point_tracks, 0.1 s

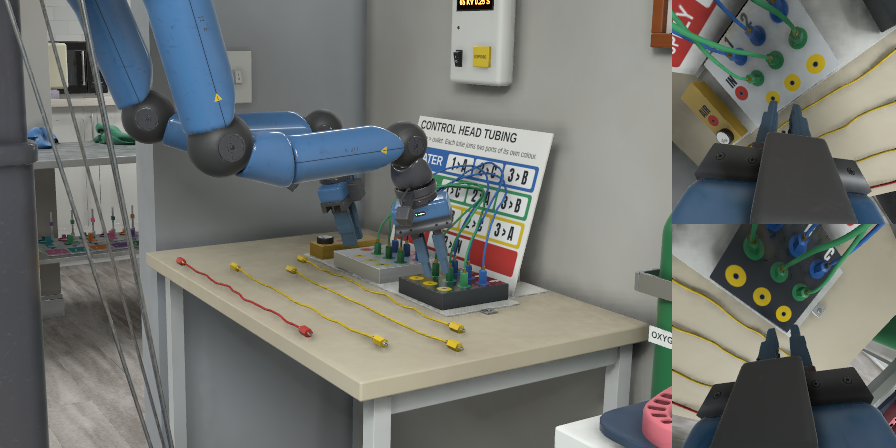R 170 72 1623, 26 91 32, 95 -20 -22, 20. L 31 24 1859, 25 90 35, -34 42 -84, 20. Base. Camera 466, 1 -98 -20
0: (418.2, 200.8, 1.585)
1: (423.5, 267.6, 1.627)
2: (446.2, 263.2, 1.619)
10: (335.4, 179.0, 1.818)
11: (347.7, 239.9, 1.843)
12: (354.2, 231.2, 1.876)
base: (0.000, 0.000, 0.000)

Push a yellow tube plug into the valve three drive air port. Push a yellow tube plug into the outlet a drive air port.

0: (418.1, 199.7, 1.587)
1: (423.7, 269.6, 1.615)
2: (446.6, 264.1, 1.610)
10: (335.9, 178.0, 1.821)
11: (340.8, 238.9, 1.853)
12: (349.5, 230.1, 1.884)
